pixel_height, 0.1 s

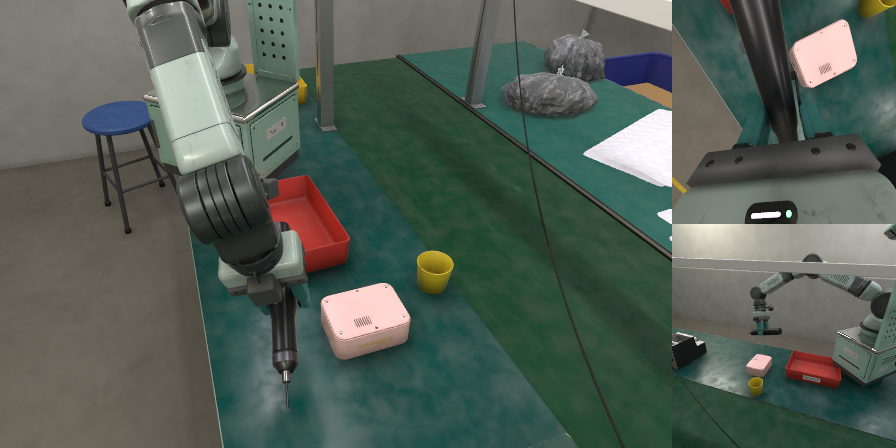R -70 476 460, 17 94 31, 98 -20 5, 43. Camera 628, 0 60 80, 100 0 0

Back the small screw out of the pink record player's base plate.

R290292159515511493497
